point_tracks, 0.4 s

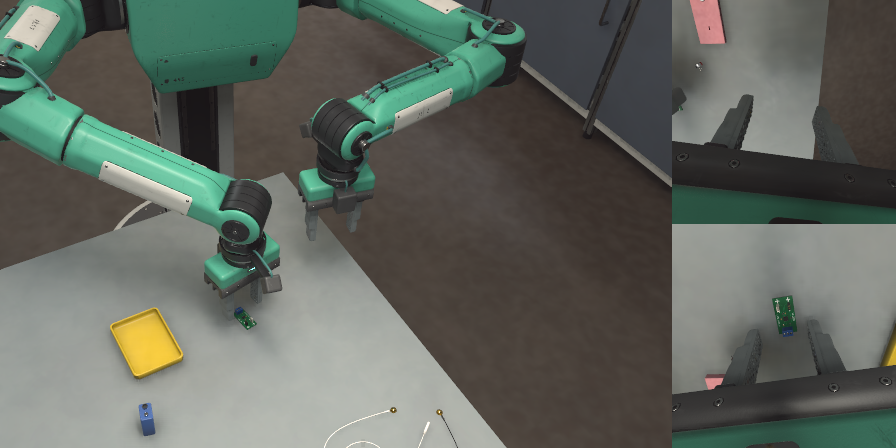R -151 127 1258, -9 70 71, -74 43 -51, 46. L -7 6 1289, -9 69 72, 93 -20 30, 60. Camera 1030, 9 -69 -71
0: (241.7, 252.1, 1.173)
1: (257.5, 292.3, 1.275)
2: (224.6, 312.0, 1.241)
10: (336.9, 172.8, 1.203)
11: (352.9, 221.7, 1.301)
12: (307.7, 231.5, 1.277)

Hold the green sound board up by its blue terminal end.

0: (239.0, 259.7, 1.185)
1: (245.7, 305.2, 1.276)
2: (232.9, 312.8, 1.263)
10: (336.8, 172.8, 1.203)
11: (352.9, 221.8, 1.301)
12: (307.7, 231.5, 1.277)
